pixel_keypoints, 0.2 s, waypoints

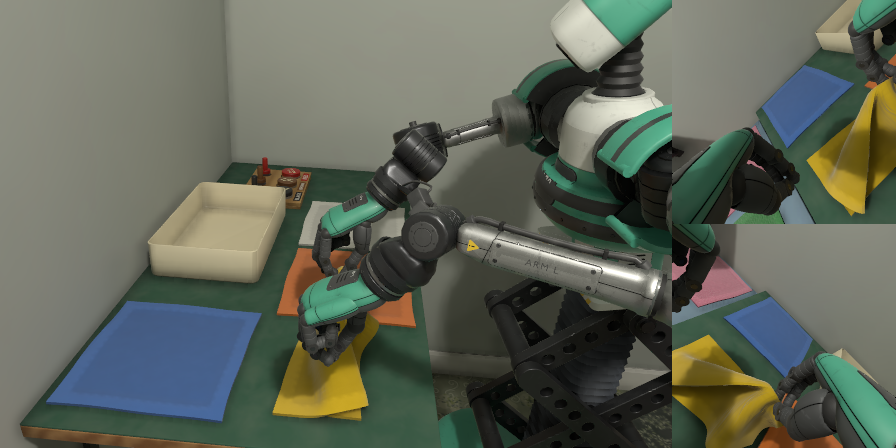R 8 78 811, -6 89 45, -99 -2 -10, 0, tips 16 43 122, 22 59 126, 5 58 125, -10 43 56, -22 42 51. L -6 161 637, -5 90 43, 97 15 -20, 0, tips 15 -45 122, 25 -48 125, 5 -48 124, -10 -40 61, -21 -40 55. Base. Camera 557, 4 -90 -44

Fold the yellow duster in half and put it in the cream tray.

R510470500t503524487i498482493m500487493r500500500l501499500 L505569504505692505490686505t499503500i499498501m500498501r500500499l500500499 B500500500
